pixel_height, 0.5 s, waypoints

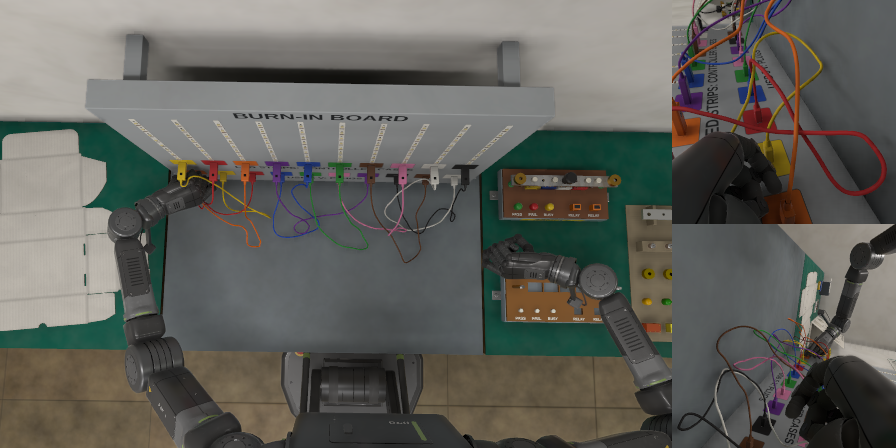R 374 1113 103, -33 59 74, -91 0 -41, 16, tips 17 25 106, 17 69 108, 7 44 74, -10 40 66, -21 39 60. L -338 1197 274, 5 60 80, -100 3 4, 17, tips 17 -25 106, 17 -70 108, 6 -43 74, -10 -41 63, -22 -40 56. Base. Camera 1275, 1 99 13, 100 -1 0

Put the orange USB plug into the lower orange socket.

R496241163500500500501m500500500r500500500l501500501 L177204110500497500499t500500500i500500500m500499500r500500503l500500503 B500500500
